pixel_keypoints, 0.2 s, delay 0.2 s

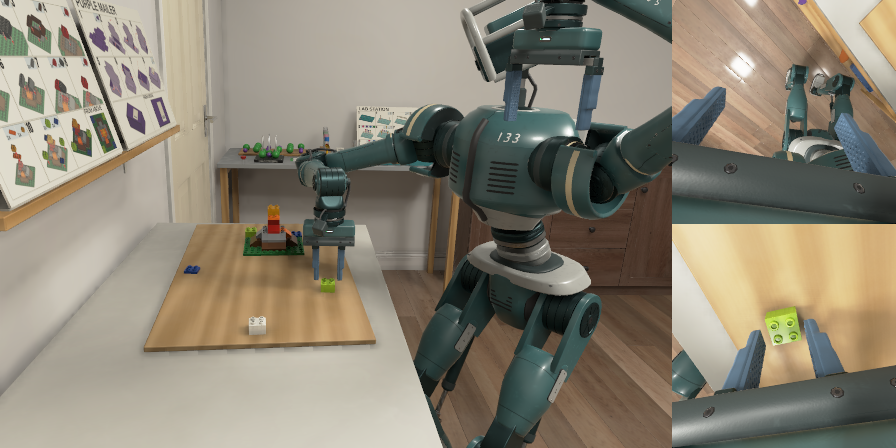R -18 111 1207, -2 96 29, -100 -2 -2, 40. L 305 -156 790, -3 96 29, -58 -25 78, 110. Base. Camera 1310, 3 -96 -29

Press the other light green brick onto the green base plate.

R492507504500583504483584504 B500500500
